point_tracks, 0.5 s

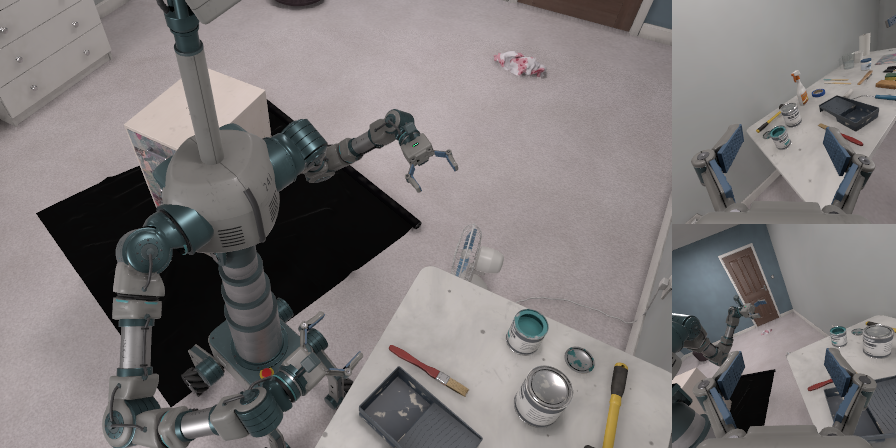R 10 218 1108, 67 -53 52, 69 69 -19, 96. L 261 -114 1434, 40 75 -52, -86 51 7, 96. Base. Camera 1399, -1 -63 -77
0: (297.3, 374.0, 1.045)
1: (320.0, 312.2, 1.119)
2: (360.8, 355.1, 1.097)
10: (414.7, 146.5, 1.496)
11: (417.2, 190.1, 1.438)
12: (456.8, 166.9, 1.430)
base: (0.000, 0.000, 0.000)

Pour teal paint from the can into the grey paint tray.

0: (297.5, 374.1, 1.045)
1: (320.1, 312.2, 1.119)
2: (361.0, 355.1, 1.097)
10: (435.9, 174.9, 1.504)
11: (437.9, 220.3, 1.451)
12: (478.1, 200.3, 1.450)
